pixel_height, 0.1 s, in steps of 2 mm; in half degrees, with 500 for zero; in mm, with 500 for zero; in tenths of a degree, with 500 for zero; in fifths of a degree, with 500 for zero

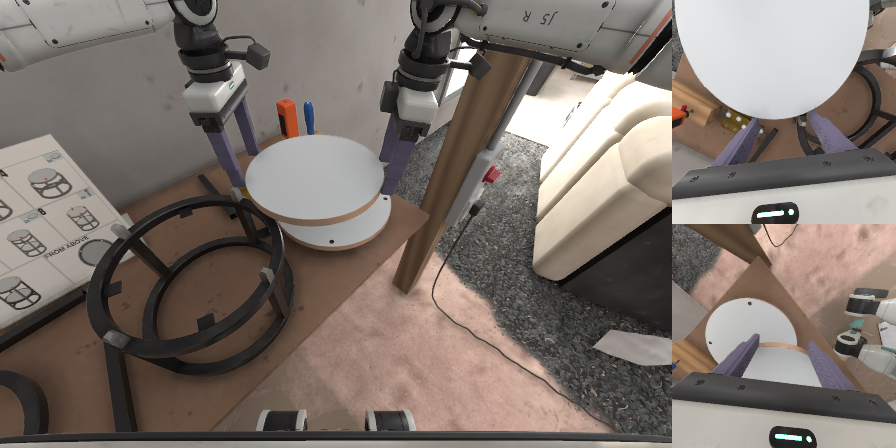R 101 317 403, -11 99 1, -7 0 -100, 90. L -183 316 424, 3 100 0, -8 0 -100, 91. Base. Head 0 50. Camera 1160, 0 77 64, 100 0 0

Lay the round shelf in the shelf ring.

R365173432501505505499 L228162432499504495499 E499500
